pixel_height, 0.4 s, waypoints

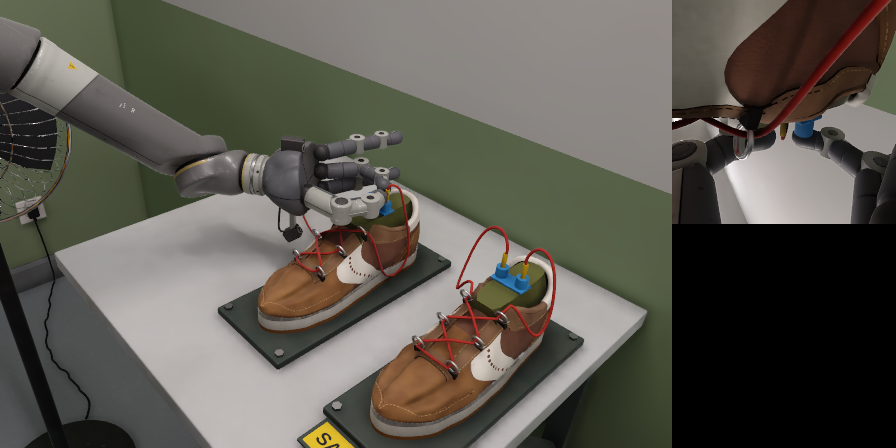R 82 404 719, 97 0 -23, 23 0 97, 15, tips 0 -20 158, 30 118 162, 0 18 160, -30 120 161. Camera 551, 1 54 84, 100 -3 0

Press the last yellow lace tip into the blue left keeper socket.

R356178162500500500499t500499500i500505495m500500500r500504496
